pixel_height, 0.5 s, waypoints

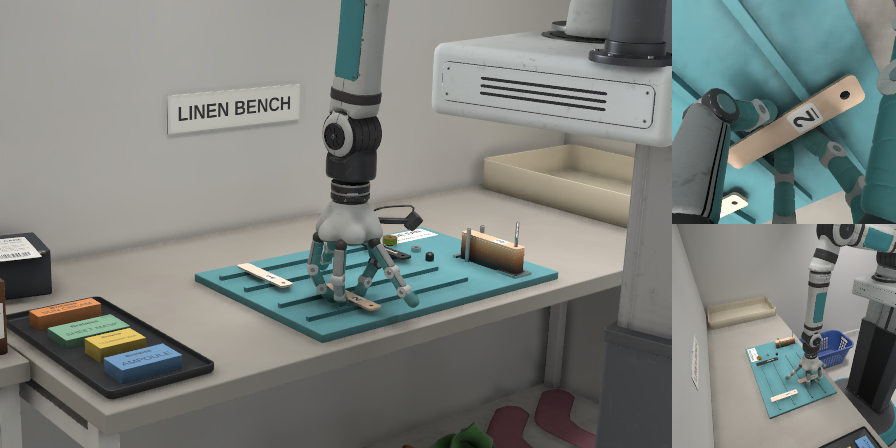R 34 567 1641, 0 100 0, -79 0 -62, 31, tips 0 -23 146, 111 -36 131, 14 19 146, -13 19 146, -110 -36 132. Camera 596, 1 27 96, 100 -3 0

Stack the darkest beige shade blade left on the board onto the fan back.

R346292029500500500480t500505500i502500498m497496500r502496500l497499498
